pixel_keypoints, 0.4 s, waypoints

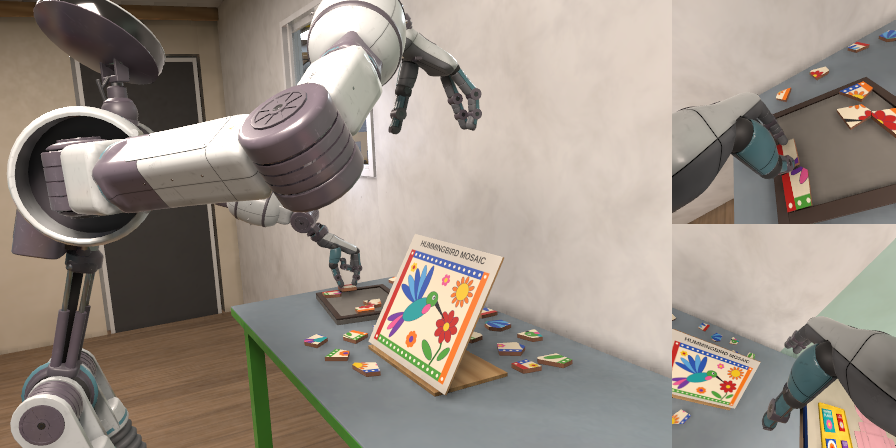R 178 -189 1037, 6 98 16, 97 -10 23, 119, tips 21 -14 152, 30 130 154, 6 130 155. L 39 186 1834, 11 99 0, -94 11 -32, 13, tips 21 -34 154, 23 -79 155, 9 -55 79. Base. Camera 538, -6 -99 -16

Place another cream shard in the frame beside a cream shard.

R592248500 L507532500508587501513585499t502478494i503520494m500500500 B500500500
